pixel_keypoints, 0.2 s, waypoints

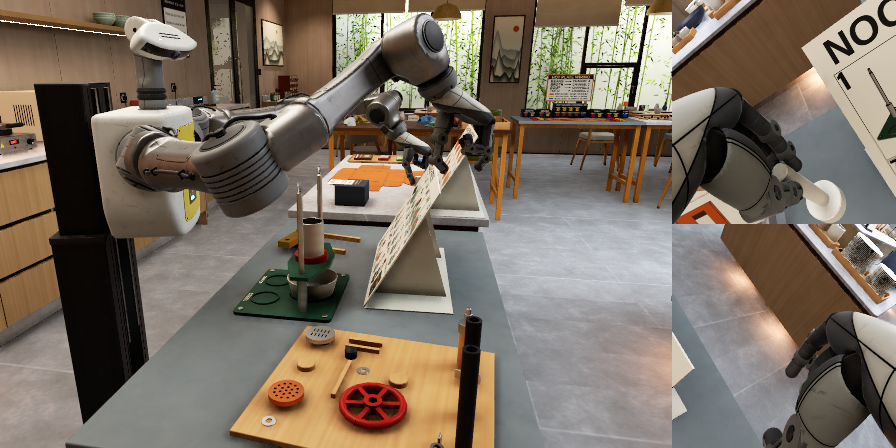R 222 -100 876, 1 95 30, 95 -10 29, 36, tips 13 15 126, 16 86 128, 7 47 80, -11 44 71. L 246 -131 1477, 2 96 29, -100 0 8, 8, tips 16 -36 134, 26 -60 136, 7 -62 135, -11 -47 60. Base. Camera 492, -1 -96 -29

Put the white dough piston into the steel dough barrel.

R628312500608417499637413500t500500500i500500500m500500500r500500499 L568357489564418490570417490t502481493i498511495m499510495r500500500 B500500500
